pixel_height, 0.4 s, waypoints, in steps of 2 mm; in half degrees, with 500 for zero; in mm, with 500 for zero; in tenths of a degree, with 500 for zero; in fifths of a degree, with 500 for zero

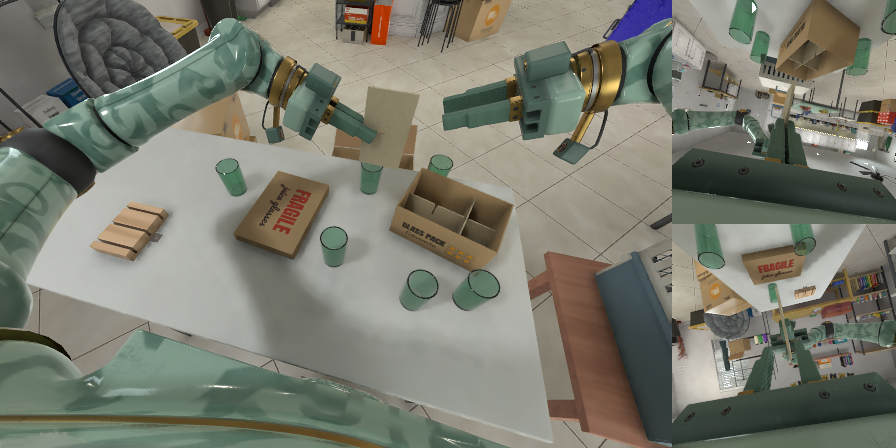R 158 203 323, -88 42 23, -25 0 -97, 30. L 50 254 348, 88 40 -24, 26 0 96, 2. Base. Head 15 56. Camera 1331, 0 83 57, 100 0 0

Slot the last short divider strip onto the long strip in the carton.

R452111564 L372131539500499497499 B500500500
